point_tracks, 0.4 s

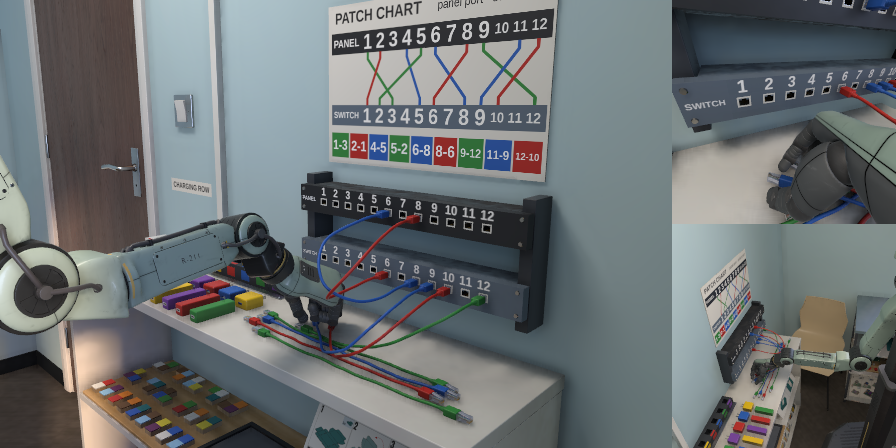R -38 173 1096, -4 73 68, 100 -2 8, 13, tips 20 33 149, 21 78 150, 8 52 88, -13 49 78. Base. Camera 411, 0 -98 -20
0: (316.1, 271.5, 1.015)
1: (306.1, 314.7, 1.094)
2: (323.6, 314.1, 1.097)
3: (0.020, 0.033, 0.149)
4: (0.021, 0.078, 0.150)
5: (0.008, 0.052, 0.088)
6: (-0.013, 0.049, 0.078)
base: (0.000, 0.000, 0.000)

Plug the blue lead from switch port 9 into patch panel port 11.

0: (316.1, 274.6, 1.004)
1: (305.9, 318.1, 1.084)
2: (324.0, 317.5, 1.086)
3: (0.018, 0.032, 0.149)
4: (0.021, 0.077, 0.150)
5: (0.008, 0.052, 0.090)
6: (-0.013, 0.049, 0.079)
